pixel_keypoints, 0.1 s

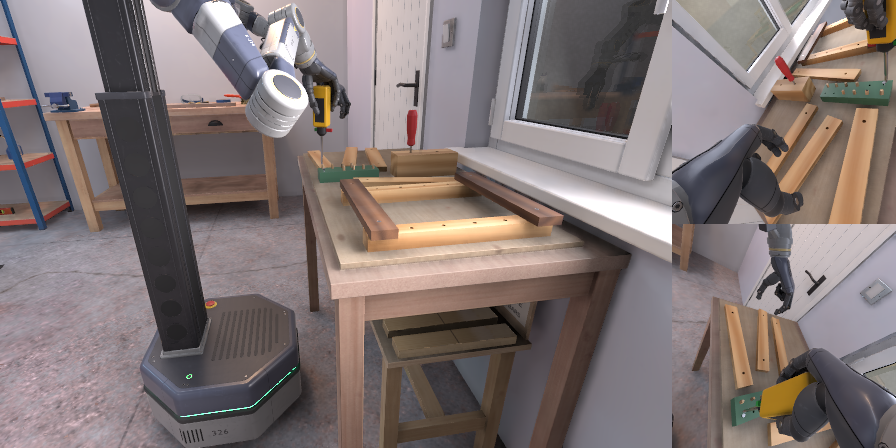R -48 -324 998, 9 91 41, 53 -39 75, 36, tips 1 16 122, 22 64 125, 5 70 126, -12 72 122, -27 65 109. L -11 -396 1277, 2 92 39, -90 -16 42, 60, tips 15 -9 125, 23 -84 126, 6 -84 125, -10 -40 66, -22 -39 59. Base. Camera 1065, -2 -92 -39

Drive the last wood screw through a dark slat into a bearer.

R477259500477330506486327495t504518497i499490497m499493498r500497500l500500500 L495282500485335502507336498t500500500i500500500m500500500r500500500l500500500 B500500500
